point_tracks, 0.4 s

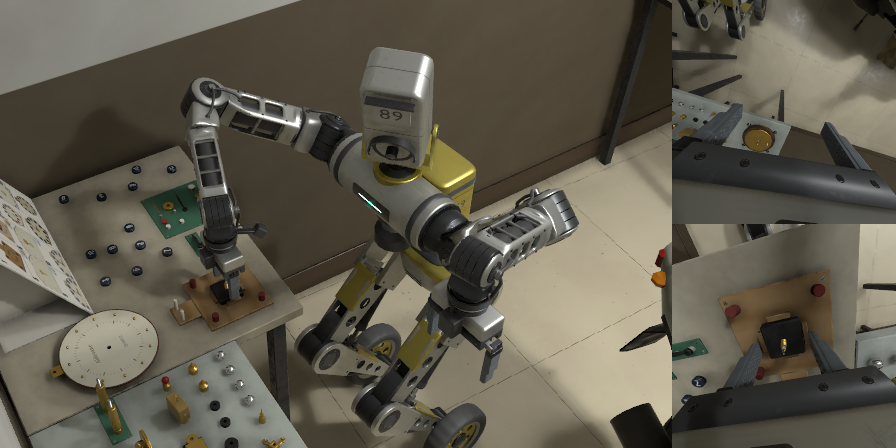R -236 125 1895, -1 71 70, 53 60 -60, 66. L 198 202 1410, -1 71 70, 62 55 -55, 110. Base. Camera 1469, 1 -71 -70
0: (220.3, 242.4, 1.811)
1: (216.1, 268.6, 1.921)
2: (234.2, 294.2, 1.869)
10: (467.3, 300.5, 1.326)
11: (487.9, 375.6, 1.374)
12: (430.9, 324.1, 1.446)
base: (0.000, 0.000, 0.000)

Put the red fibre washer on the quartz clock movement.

0: (215.9, 212.0, 1.821)
1: (215.2, 243.7, 1.923)
2: (226.5, 260.6, 1.888)
10: (467.3, 300.4, 1.326)
11: (487.9, 375.5, 1.374)
12: (430.9, 324.0, 1.446)
